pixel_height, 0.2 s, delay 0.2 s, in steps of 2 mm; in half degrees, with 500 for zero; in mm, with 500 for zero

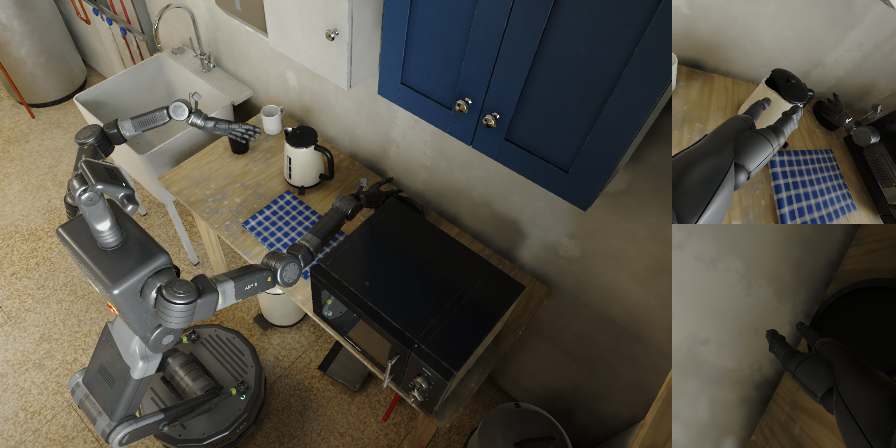R 132 1303 1185, 1 23 97, 91 40 -10, 49, tips 68 88 86, 34 146 93, 6 156 99, -23 148 93, -45 125 82. L -338 1167 1222, 54 41 -74, -71 -26 -66, 49, tips 69 -88 87, 34 -146 93, 6 -157 98, -23 -148 93, -49 -124 82. Camera 2261, 0 80 61, 100 0 0

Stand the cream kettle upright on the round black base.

R367179476501497502499t501500501i500500500m500501498r500499501l493498501 L237145547500500500499t499500500i500501501m500500500r500500500l500499500
